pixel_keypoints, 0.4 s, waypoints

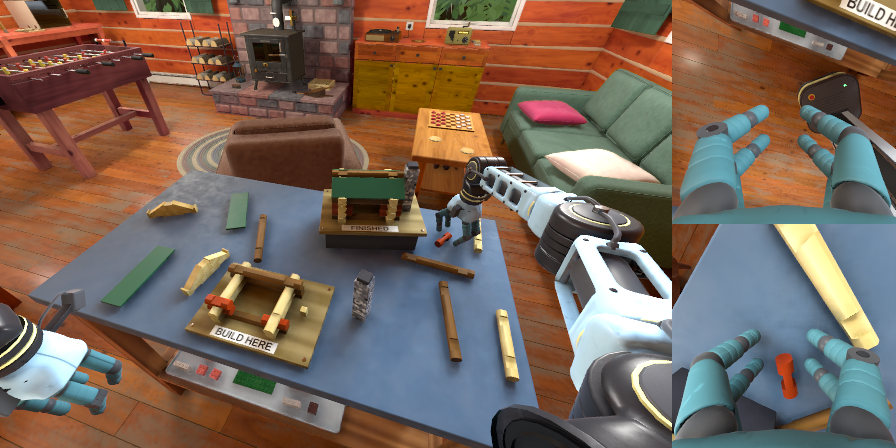R 345 26 797, -4 69 72, 52 63 -58, 47, tips 19 -32 131, 19 32 131, -19 32 131, -19 -32 131. L -352 238 380, 0 74 67, 100 -1 1, 31, tips 18 24 131, 19 -23 131, -19 -24 131, -19 24 131. Base. Head -23 42. Camera 572, 0 -74 -67

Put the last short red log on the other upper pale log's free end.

R629464482603500486624524478t500499500i500501500m500501500r500499500 L186698500271748500232749500t500500500i500500500m500500500r500501500 B500500500
